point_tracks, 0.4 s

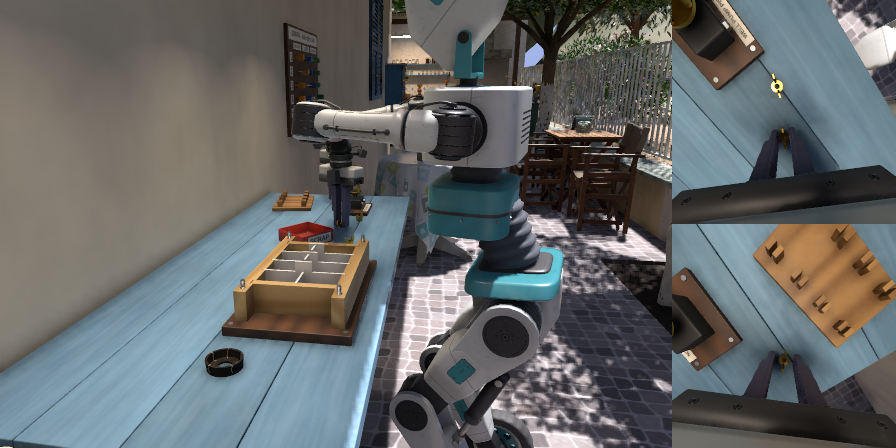R -1 -97 1821, 1 96 26, -60 -20 77, 33. L 16 -6 1487, 1 96 26, 77 16 -62, 19. Base. Camera 403, -1 -96 -26
0: (334.3, 162.8, 1.789)
1: (339.4, 197.1, 1.800)
2: (330.4, 194.8, 1.841)
10: (340.1, 180.7, 1.455)
11: (345.7, 222.0, 1.475)
12: (335.3, 219.9, 1.499)
base: (0.000, 0.000, 0.000)

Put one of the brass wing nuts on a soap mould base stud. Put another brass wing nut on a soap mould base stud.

0: (334.4, 162.8, 1.789)
1: (336.5, 196.4, 1.813)
2: (333.1, 195.5, 1.828)
10: (340.1, 180.7, 1.455)
11: (343.2, 221.5, 1.481)
12: (337.8, 220.4, 1.493)
